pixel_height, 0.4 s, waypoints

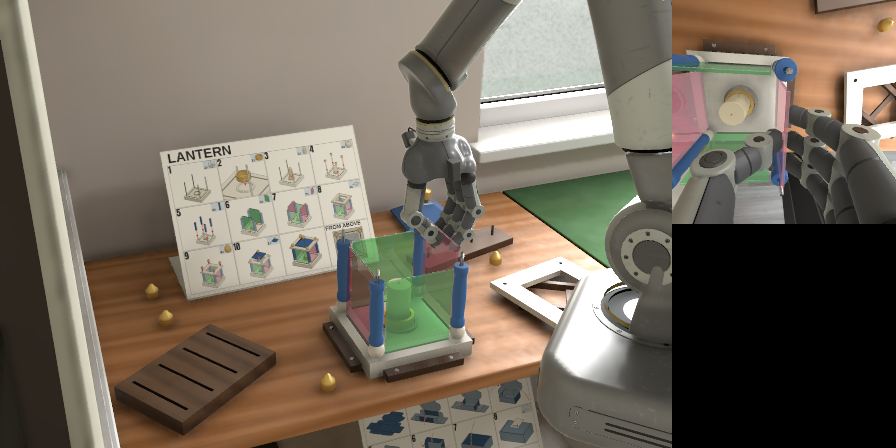R 169 603 1194, 10 99 4, 93 -11 36, 0, tips 0 -12 176, 30 10 178, 0 10 178, -30 10 177. Base. Camera 793, 0 44 90, 100 1 0

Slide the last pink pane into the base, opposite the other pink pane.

R440236181500501500500t500519491i500491496m500488495r500492496 B500500500
